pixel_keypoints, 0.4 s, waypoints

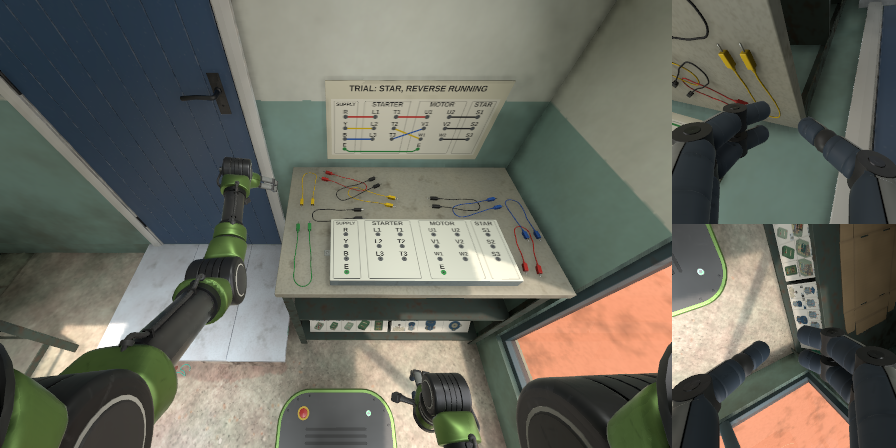R 221 452 739, 6 20 98, 16 -97 19, 23, tips 0 -21 146, 12 19 146, -12 19 146. L -250 -139 998, 43 8 90, -90 -7 43, 24, tips 0 21 145, 12 -20 147, -12 -20 147. Base. Head 0 53. Camera 1607, 0 -60 -80

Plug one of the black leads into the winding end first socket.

R584774563574757553575733553t500500499i500500500m500500500 L413448544430457542441457538t500501500i500500500m500500500
